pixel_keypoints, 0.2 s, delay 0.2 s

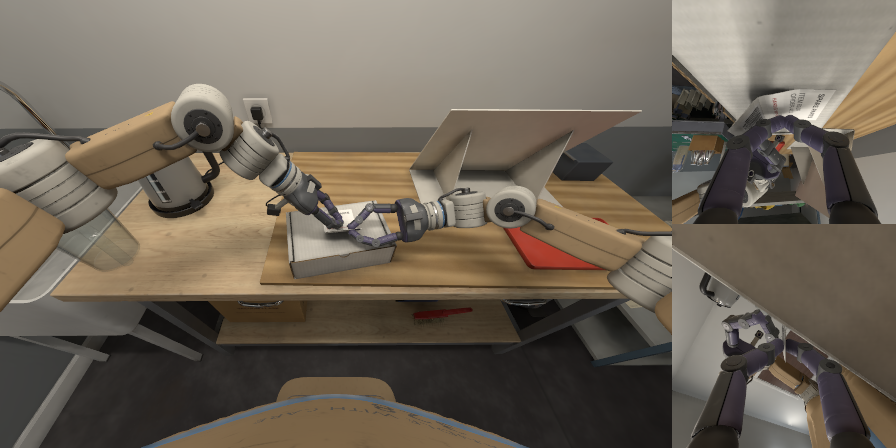R 41 11 483, -98 18 10, 16 97 -16, 0, tips 0 -7 146, 0 6 147. L 5 -10 510, 59 44 67, -19 -74 65, 0, tips 0 7 144, 0 -4 146. Base. Head 0 48. Camera 483, 0 -66 -75

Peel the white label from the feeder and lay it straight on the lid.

R574492501517498502518515500t500504498i500493497 L466459524500495520502504520t500501500i500502499 E501499
